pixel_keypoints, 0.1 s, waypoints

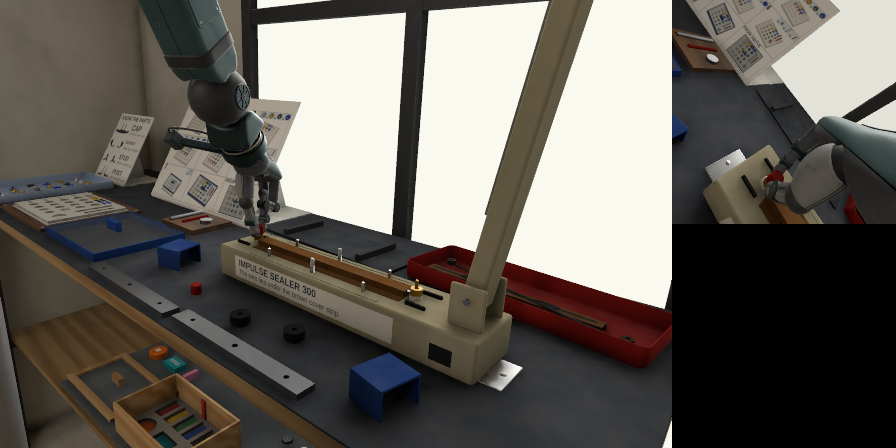R -123 4 776, -3 96 29, 40 -25 88, 2, tips 16 34 124, 18 57 125, 6 45 63. Base. Camera 310, 3 -96 -28

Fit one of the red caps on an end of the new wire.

R421387499420501501425496495t503523491i503477490m500500500 B500500500
